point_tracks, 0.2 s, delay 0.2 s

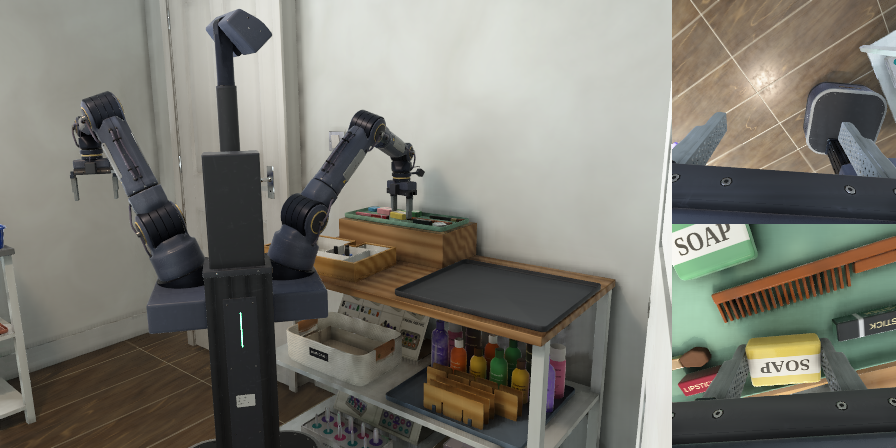R 238 -36 2046, 3 98 21, 60 15 -79, 65. L -781 -91 1840, 2 98 21, 98 -6 18, 110. Base. Camera 552, -2 -98 -21
0: (400.6, 180.1, 2.021)
1: (392.7, 211.4, 2.079)
2: (408.8, 214.7, 2.012)
10: (91.4, 158.1, 1.815)
11: (116.5, 193.9, 1.851)
12: (74.4, 196.1, 1.828)
base: (0.000, 0.000, 0.000)

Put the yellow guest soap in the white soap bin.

0: (400.5, 176.4, 2.018)
1: (393.3, 208.0, 2.073)
2: (407.9, 210.8, 2.012)
10: (91.3, 158.2, 1.814)
11: (116.5, 193.9, 1.851)
12: (74.4, 196.1, 1.828)
